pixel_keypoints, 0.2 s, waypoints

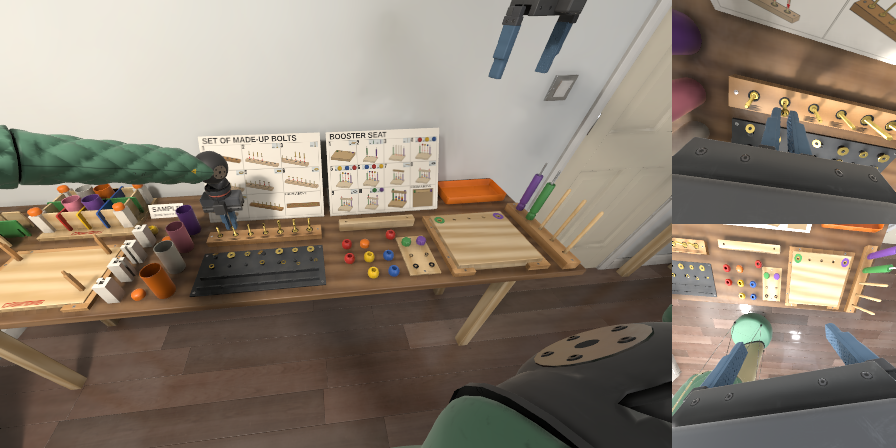R 332 -280 459, 0 75 66, 92 -26 30, 110. L -340 3 834, 0 75 66, 99 -7 8, 11. Base. Camera 618, 0 -75 -66

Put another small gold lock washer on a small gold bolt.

R722134500 L386462514400505513394506513 B500500500
